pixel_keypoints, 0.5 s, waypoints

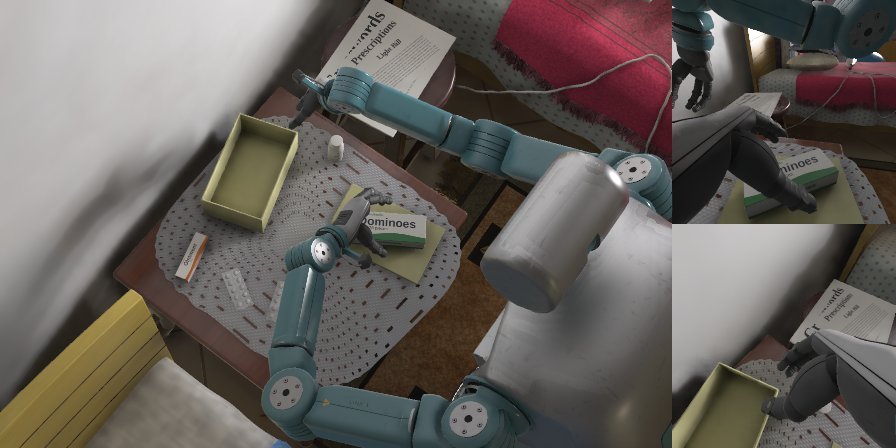R -74 -216 1844, -60 49 63, 28 -62 74, 45, tips 15 17 125, 21 76 126, 4 78 126. L 92 5 1800, 61 23 76, -7 97 -24, 89, tips 15 5 125, 21 -99 126, 4 -99 125. Camera 1766, 4 -38 -93

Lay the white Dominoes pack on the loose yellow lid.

R521279481478348480489319483t500496500i500504500m500503500 L511503472547569473550481474t500501500i500500500m500499500
